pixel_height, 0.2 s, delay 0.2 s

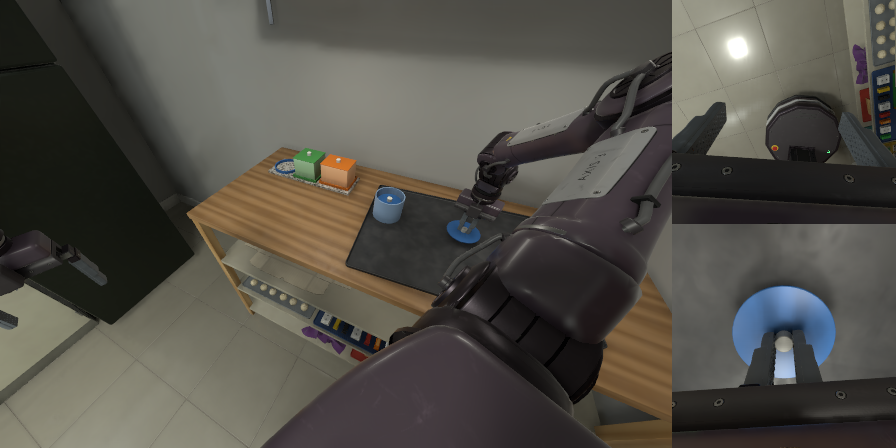R 417 514 507, 0 100 0, 75 0 -66, 16. L -492 369 191, 0 100 0, 74 0 67, 110. Base. Head -42 44. Camera 554, 0 70 72, 100 0 0

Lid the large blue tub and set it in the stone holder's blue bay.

R452207103500500500484 L055297185500500500500 B500500500 E501500
